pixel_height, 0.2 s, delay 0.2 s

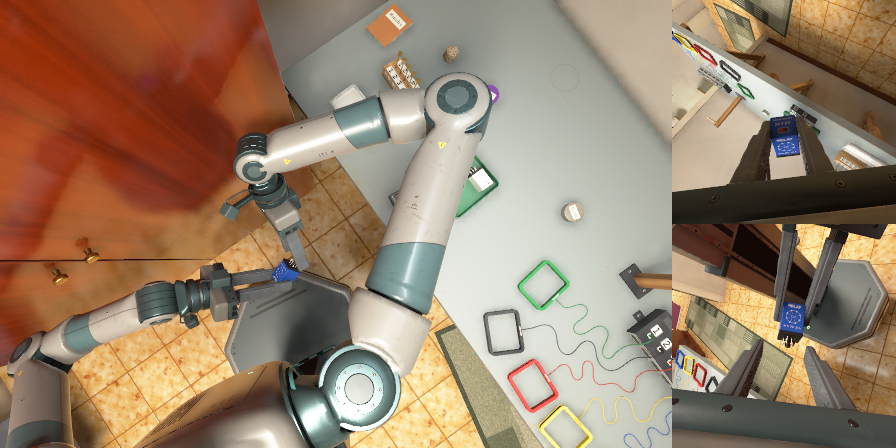R -93 893 7, 19 75 -63, -50 63 59, 58. L -126 929 -47, 87 47 15, -47 66 59, 34. Camera 1091, -1 100 8, 100 1 0

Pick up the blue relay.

R336239182497477515530 L279272176473483492490
